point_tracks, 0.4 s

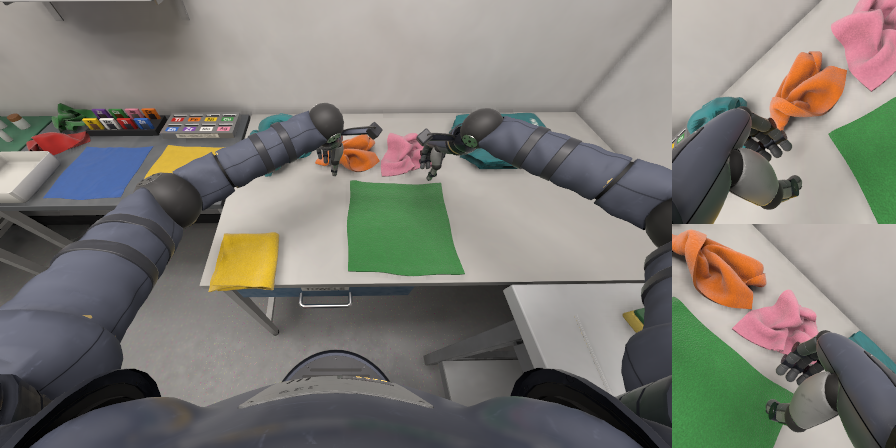R 259 -152 697, 0 60 80, -9 -80 59, 31, tips 15 24 125, 21 70 125, 4 70 125, -12 71 122, -28 73 110. L -3 -165 703, 0 60 80, -3 80 -60, 31, tips 15 -24 124, 21 -70 125, 4 -70 125, -12 -71 122, -28 -73 109. Base. Head 0 56. Camera 1427, 0 -56 -83
0: (441.1, 131.4, 0.600)
1: (429.3, 175.5, 0.681)
2: (423.7, 163.4, 0.712)
3: (0.015, 0.024, 0.125)
4: (0.021, 0.070, 0.125)
5: (0.004, 0.070, 0.125)
6: (-0.012, 0.071, 0.122)
7: (-0.028, 0.073, 0.110)
10: (333.8, 126.9, 0.606)
11: (333.6, 171.2, 0.687)
12: (334.1, 159.4, 0.718)
13: (0.015, -0.024, 0.124)
14: (0.021, -0.070, 0.125)
15: (0.004, -0.070, 0.125)
16: (-0.012, -0.071, 0.122)
17: (-0.028, -0.073, 0.109)
base: (0.000, 0.000, 0.000)
head: (-0.001, 0.976)

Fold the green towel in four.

0: (452.0, 136.9, 0.645)
1: (439.0, 178.1, 0.724)
2: (435.0, 166.8, 0.755)
7: (-0.028, 0.074, 0.110)
10: (357.4, 134.8, 0.650)
11: (354.8, 176.1, 0.729)
12: (354.6, 164.9, 0.761)
14: (0.020, -0.070, 0.125)
